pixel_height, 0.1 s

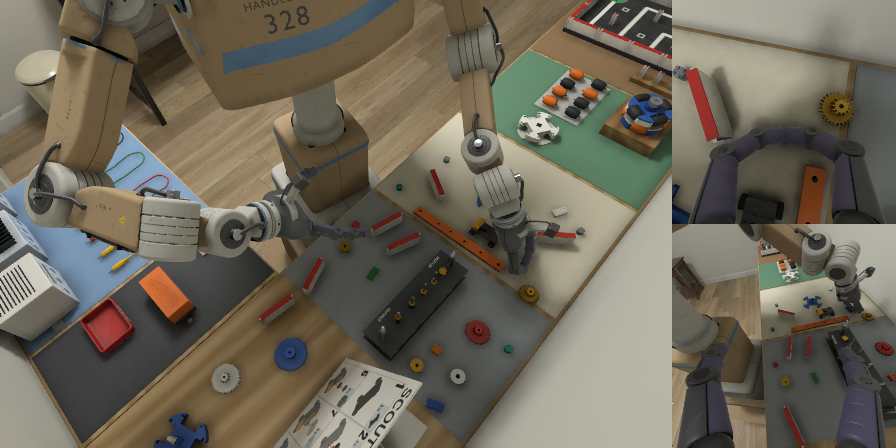R -52 626 426, 63 55 55, 57 15 -81, 126, tips 0 -74 146, 0 74 147. L 343 855 404, 44 86 -25, -50 0 -87, 0, tips 0 7 129, 0 -5 130. Base. Camera 865, -7 85 52, 100 8 0

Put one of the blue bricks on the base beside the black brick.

R334201239500500500500 L529265009500500500500t500494497i500511494 B500500500
